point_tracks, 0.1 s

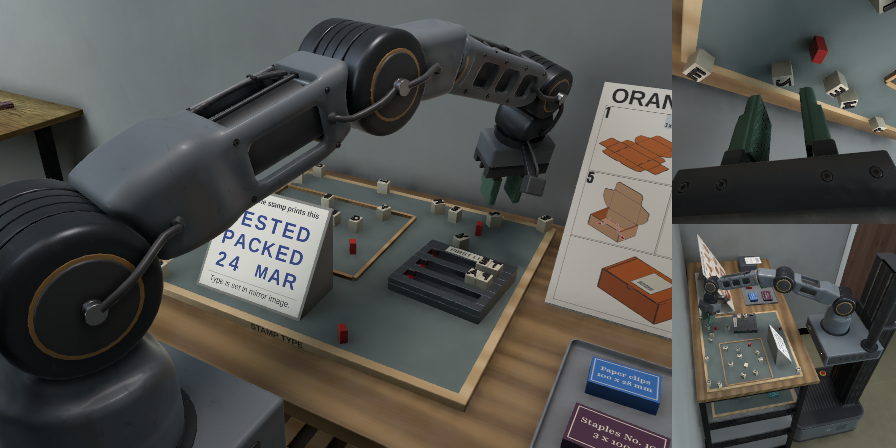R 257 -52 921, -5 72 69, -98 9 -17, 29. Base. Camera 469, 0 -88 -47
0: (520.6, 125.5, 0.837)
1: (514.4, 188.4, 0.925)
2: (484.9, 191.0, 0.916)
base: (0.000, 0.000, 0.000)

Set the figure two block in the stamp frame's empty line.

0: (519.2, 130.3, 0.844)
1: (513.2, 192.3, 0.931)
2: (484.0, 194.9, 0.923)
